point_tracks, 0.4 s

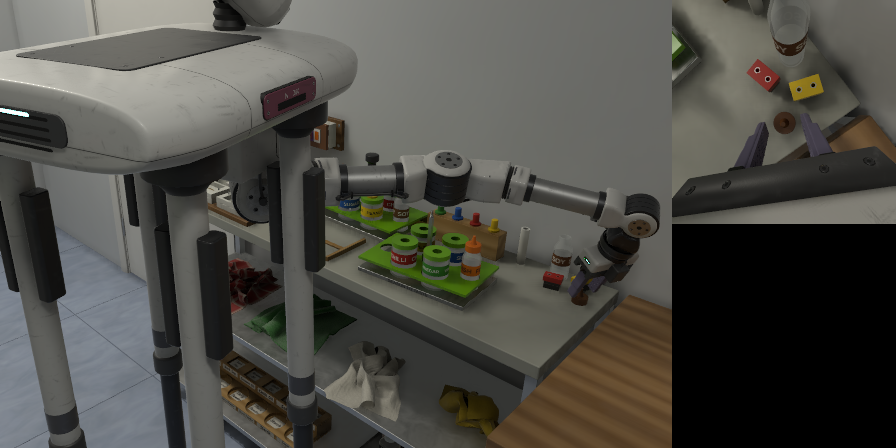R 521 134 1340, -18 67 72, 92 -15 37, 46. Base. Camera 709, 2 -91 -42
0: (611.5, 250.5, 1.254)
1: (570.9, 289.9, 1.328)
2: (595.4, 284.2, 1.352)
base: (0.000, 0.000, 0.000)

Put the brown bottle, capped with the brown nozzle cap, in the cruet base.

0: (610.0, 258.0, 1.261)
1: (577.2, 295.0, 1.342)
2: (586.8, 292.7, 1.352)
